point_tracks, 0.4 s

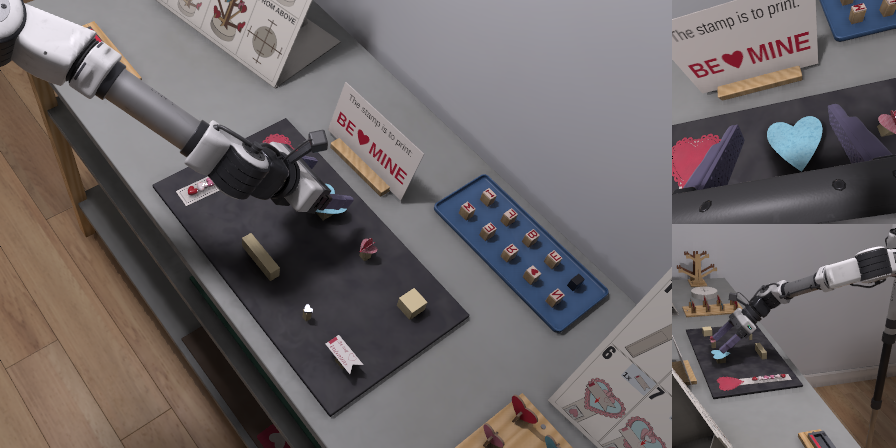R -15 -68 1213, 53 3 85, 61 68 -41, 86. Base. Camera 1040, 9 -56 -82
0: (282.6, 175.0, 1.111)
1: (306.5, 160.4, 1.234)
2: (346.0, 203.0, 1.192)
base: (0.000, 0.000, 0.000)

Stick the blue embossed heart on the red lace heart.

0: (284.8, 177.6, 1.110)
1: (309.1, 162.7, 1.233)
2: (348.4, 205.5, 1.190)
